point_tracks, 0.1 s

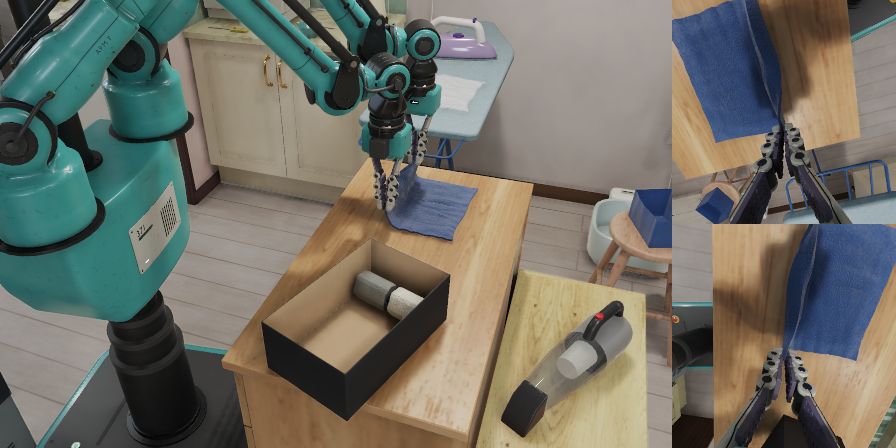R 98 -47 1195, 4 82 57, 91 22 -37, 4. L 175 -150 1330, 3 82 58, -91 -22 36, 2. Camera 715, -4 -82 -57
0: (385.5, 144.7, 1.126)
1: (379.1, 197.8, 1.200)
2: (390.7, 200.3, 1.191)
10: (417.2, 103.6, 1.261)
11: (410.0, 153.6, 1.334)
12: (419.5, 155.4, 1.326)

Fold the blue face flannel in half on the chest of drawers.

0: (410.9, 144.1, 1.101)
1: (402.3, 198.3, 1.174)
2: (415.2, 201.2, 1.164)
10: (442.6, 102.5, 1.231)
11: (434.6, 153.9, 1.304)
12: (443.6, 155.6, 1.296)
